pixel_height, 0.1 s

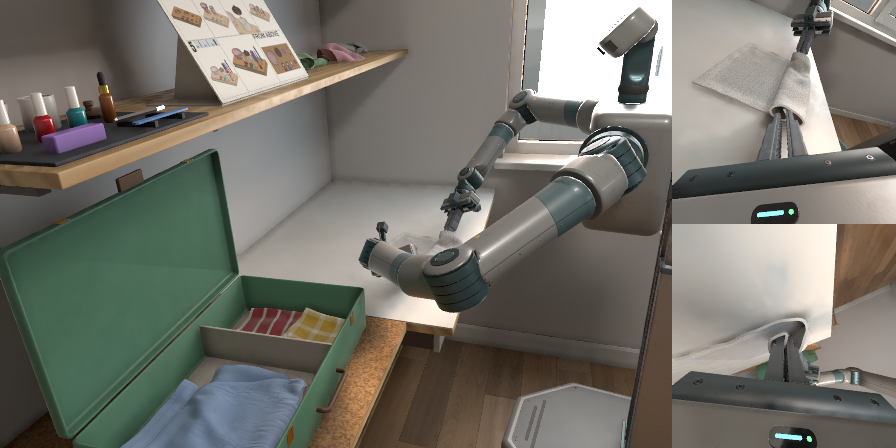R 317 704 1555, -46 53 -72, 59 -43 -69, 3. L 179 695 1341, 46 53 72, 87 -43 -24, 9. Base. Camera 738, -2 38 93, 100 7 0

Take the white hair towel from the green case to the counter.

R446236034500500500498 L412266045500500500501 B500500500
